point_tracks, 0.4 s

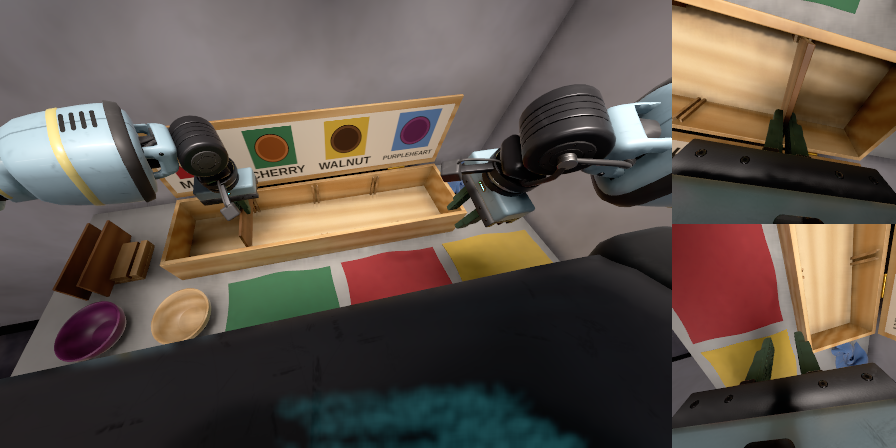R 241 -19 439, -4 39 92, -19 -90 38, 30. L -225 -36 547, -3 41 91, -98 16 -11, 5. Base. Head -12 55. Camera 551, 0 -57 -82
0: (502.1, 177.8, 0.329)
1: (463.0, 224.8, 0.429)
2: (452.8, 202.2, 0.448)
10: (221.9, 178.9, 0.437)
11: (237.5, 208.9, 0.545)
12: (248.1, 207.3, 0.548)
base: (0.000, 0.000, 0.000)
head: (-0.201, 0.967)

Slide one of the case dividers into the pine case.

0: (502.1, 177.6, 0.328)
1: (463.0, 224.7, 0.429)
2: (452.7, 202.1, 0.448)
10: (223.4, 181.5, 0.443)
11: (239.6, 210.5, 0.551)
12: (248.0, 209.2, 0.554)
